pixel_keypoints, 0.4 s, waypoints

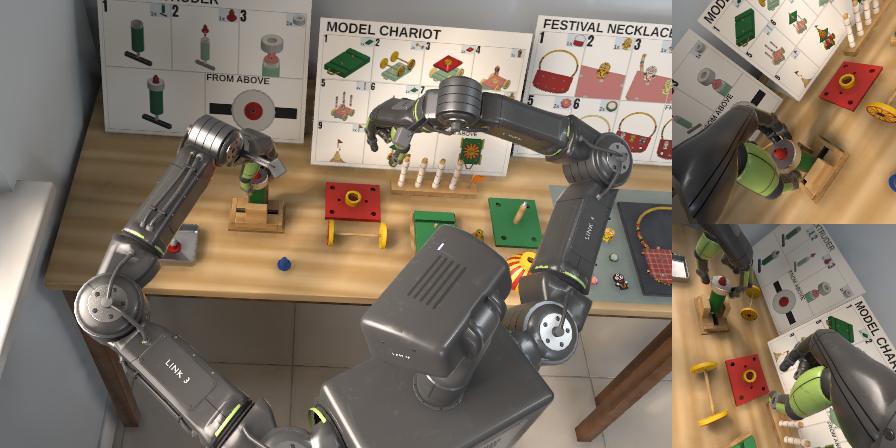R 86 -127 1254, -9 59 80, -69 -62 37, 17, tips 15 25 124, 15 69 125, 6 44 74, -9 40 66, -21 39 59. L -147 -83 1290, -9 58 81, -42 71 -56, 41, tips 15 -20 124, 24 -75 125, 6 -76 126, -10 -42 58, -22 -41 52. Base. Camera 1132, 9 -58 -81

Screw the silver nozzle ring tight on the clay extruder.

R557320500553399501540385499t500500500i500500500m500500499r500500500l500500500 L421363501426450500416411501t500501500i500500500m500501499r500502504l501502506 B500500500
